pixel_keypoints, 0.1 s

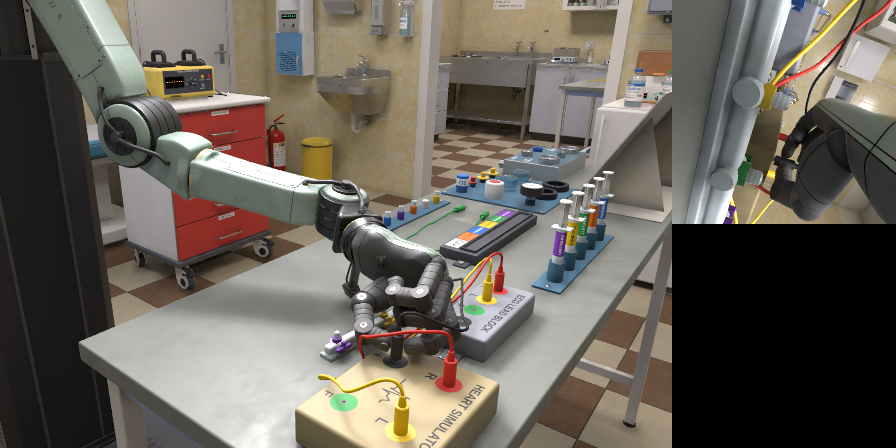R 64 132 577, -28 58 -77, 94 0 -34, 2, tips 22 40 128, 25 70 130, 8 52 84, -13 48 75. Base. Camera 375, 1 -94 -33

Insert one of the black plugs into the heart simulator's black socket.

R579566487546682497570685492t501498500i499506500m499500505r500501505 B500500500
